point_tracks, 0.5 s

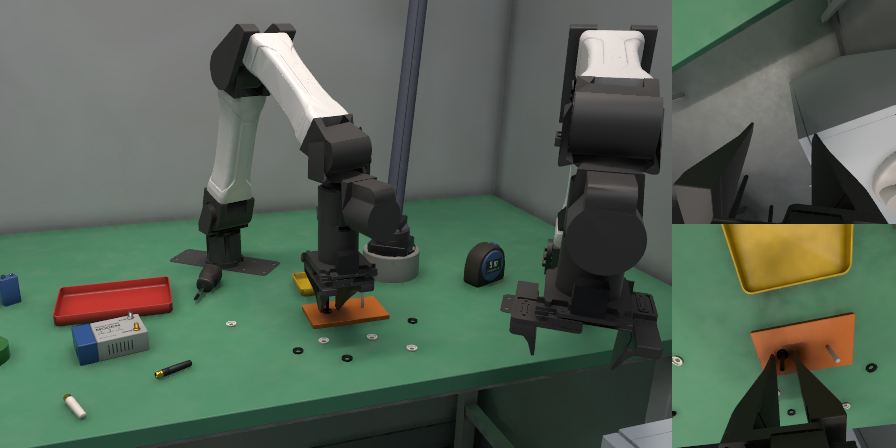R -11 120 966, -1 95 32, 95 -9 29, 24. L 245 131 660, -2 94 33, 94 13 -30, 75. Camera 443, 1 -95 -32
0: (328.1, 227.1, 0.928)
1: (313.8, 304.0, 0.960)
2: (341.6, 300.3, 0.972)
10: (590.1, 241.5, 0.619)
11: (621.7, 358.7, 0.645)
12: (524.5, 341.3, 0.674)

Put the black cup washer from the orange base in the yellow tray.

0: (327.4, 229.1, 0.928)
1: (315.5, 305.5, 0.962)
2: (338.5, 302.5, 0.972)
